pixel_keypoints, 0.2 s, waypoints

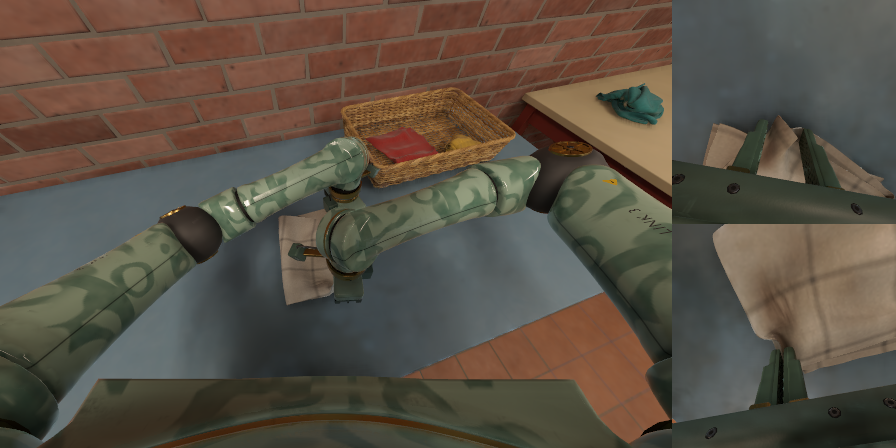R 17 131 481, -1 54 84, -5 -84 53, 3. L 18 0 580, 0 57 83, 47 73 -50, 37. Base. Head 0 56. Camera 495, 0 -56 -83

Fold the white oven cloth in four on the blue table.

R510553506507592508507580501 L507453505511509508502490500 B500500500
